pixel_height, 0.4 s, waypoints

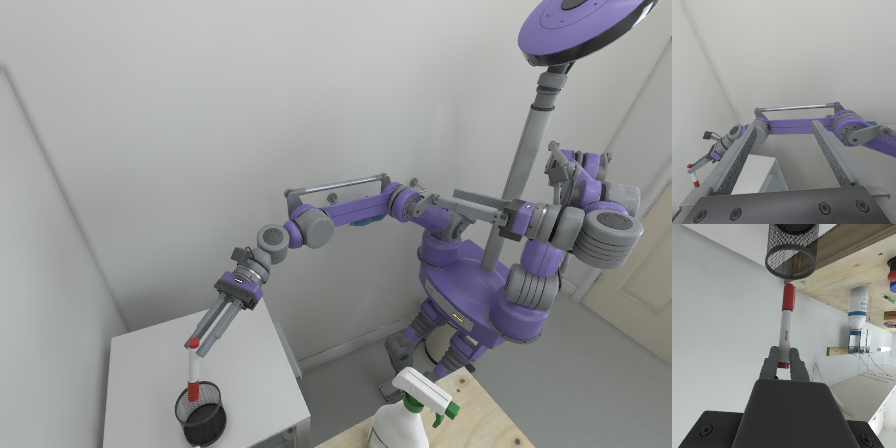R -204 496 330, -41 29 -86, 90 0 -43, 15. L 248 283 532, -77 11 63, 64 16 75, 80. Camera 733, 4 56 83, 100 -7 0

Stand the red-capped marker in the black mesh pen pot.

R202365176510500495485 L451197450
